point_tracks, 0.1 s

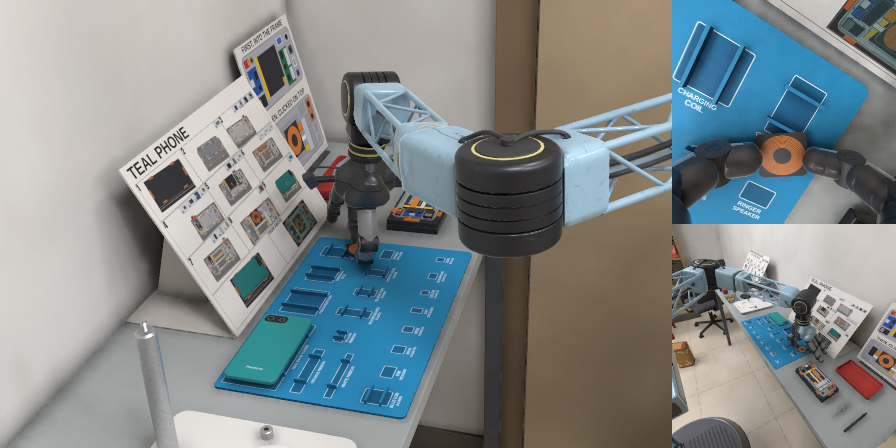R 39 42 1543, -6 86 50, -15 -50 85, 32, tips 0 -30 158, 30 109 169, 0 25 160, -30 111 168. Camera 759, -7 -88 -46
0: (362.6, 185.4, 1.483)
1: (360.1, 255.4, 1.521)
2: (355.1, 239.5, 1.565)
3: (0.000, -0.030, 0.158)
4: (0.030, 0.109, 0.169)
5: (0.000, 0.025, 0.160)
6: (-0.030, 0.111, 0.168)

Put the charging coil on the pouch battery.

0: (362.1, 183.7, 1.482)
1: (359.0, 251.4, 1.527)
2: (355.3, 240.1, 1.558)
3: (0.000, -0.027, 0.157)
5: (0.000, 0.022, 0.159)
6: (-0.030, 0.116, 0.165)
